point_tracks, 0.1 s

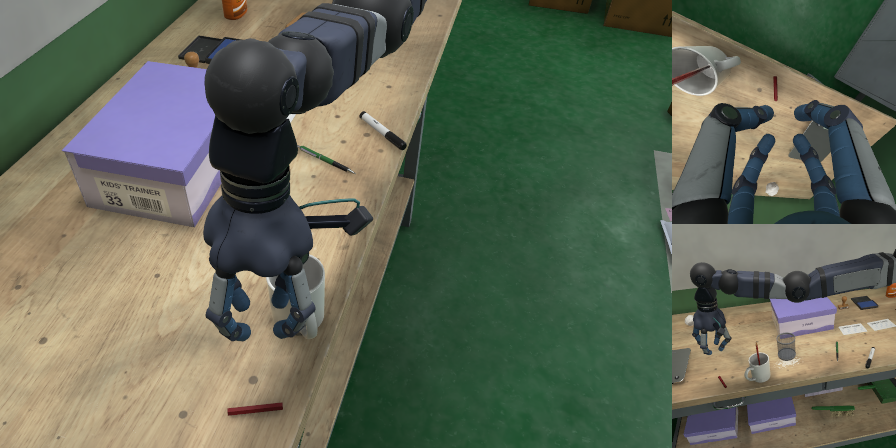R -78 92 605, -5 79 61, -61 46 -64, 39, tips 0 -28 147, 27 0 147, 0 27 147, -27 0 147. Base. Camera 698, 0 -71 -70
0: (256.5, 219.6, 0.532)
1: (279.3, 295.6, 0.624)
2: (240.0, 327.4, 0.586)
3: (0.000, -0.028, 0.147)
4: (0.027, 0.000, 0.147)
5: (0.000, 0.027, 0.147)
6: (-0.027, 0.000, 0.147)
base: (0.000, 0.000, 0.000)

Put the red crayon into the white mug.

0: (258.7, 237.1, 0.548)
1: (280.7, 308.6, 0.641)
2: (242.5, 340.3, 0.602)
4: (0.028, 0.000, 0.147)
5: (0.000, 0.028, 0.147)
6: (-0.028, 0.000, 0.147)
